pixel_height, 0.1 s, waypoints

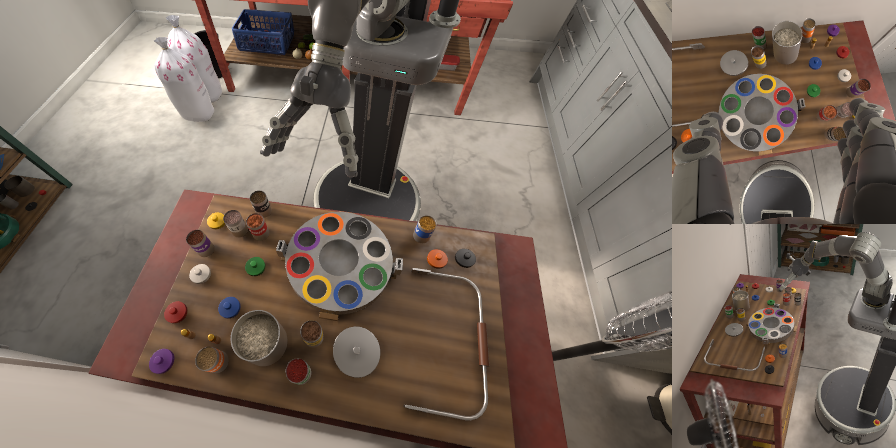R -60 486 451, -21 82 -53, -93 0 37, 152, tips 0 -92 176, 30 90 178, 0 90 178, -30 90 178. Base. Camera 834, -1 87 50, 100 2 0

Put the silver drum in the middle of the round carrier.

R311154347500500500500t500500500i500500500m500500500r500500500 B550501520
